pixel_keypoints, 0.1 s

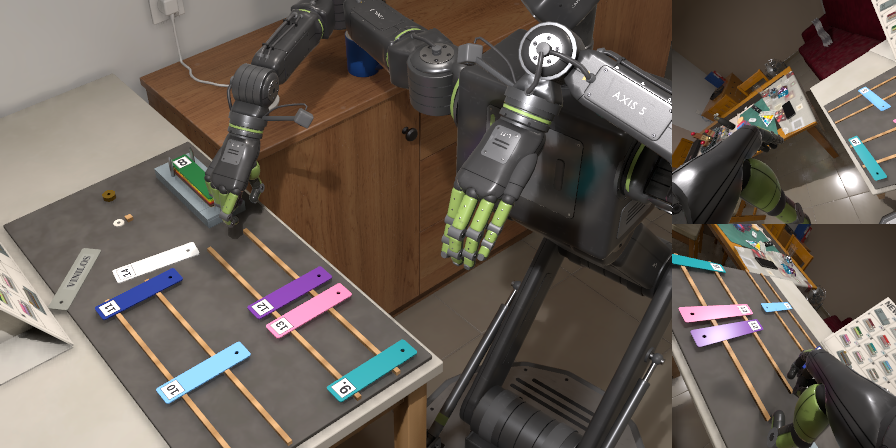R -158 -18 1610, 5 75 66, -45 61 -65, 30, tips 16 16 107, 16 78 108, 6 44 74, -10 40 66, -21 39 59. L 176 2 1135, 6 75 65, 67 -52 53, 96, tips 15 12 123, 21 -106 124, 4 -106 125, -13 -107 122, -28 -104 102. Base. Camera 1945, -6 -75 -65

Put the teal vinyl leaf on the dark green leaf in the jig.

R417425477431491480419523476t500500500i500501499m500499499r500500500l500500500 L647383500669465500614538500
